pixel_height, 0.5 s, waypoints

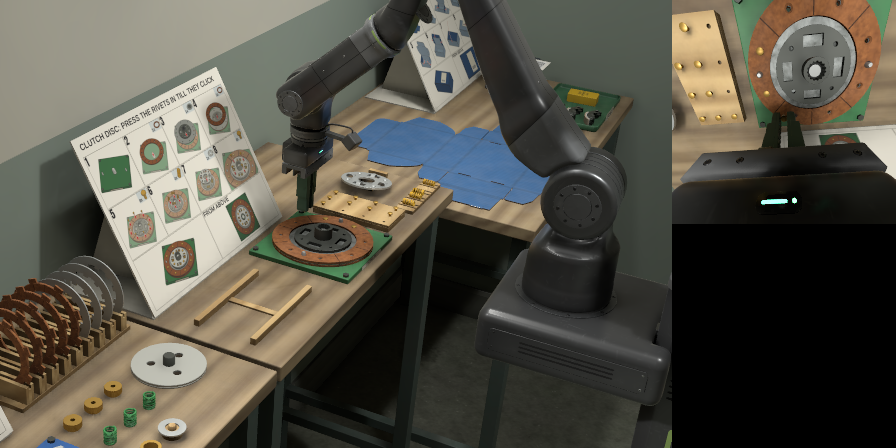R 8 884 1828, 0 100 0, -43 1 -90, 8. Base. Camera 939, 3 45 89, 100 -7 0

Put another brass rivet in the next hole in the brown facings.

R296208046500500501492 B500500500
